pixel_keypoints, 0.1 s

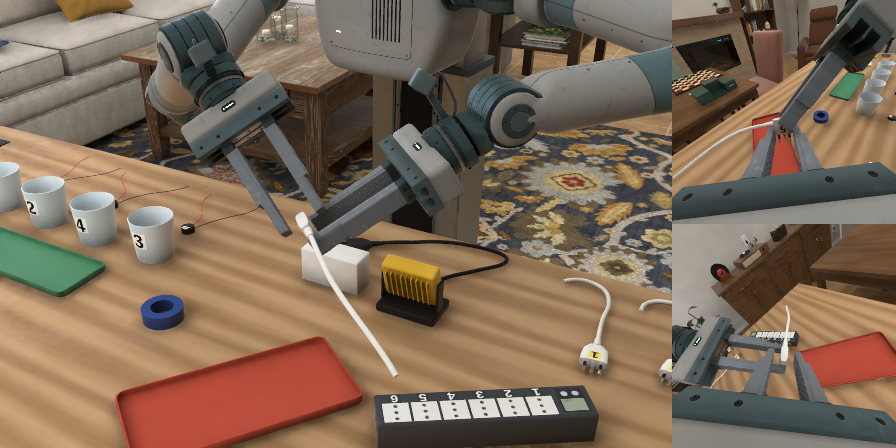R -43 -11 860, 53 82 -24, -83 55 6, 36. L -22 12 865, -83 55 6, -24 -46 85, 31. Camera 605, -1 -88 -48

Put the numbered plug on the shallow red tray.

R392317513476402512409469514 L564432487478512485481523515
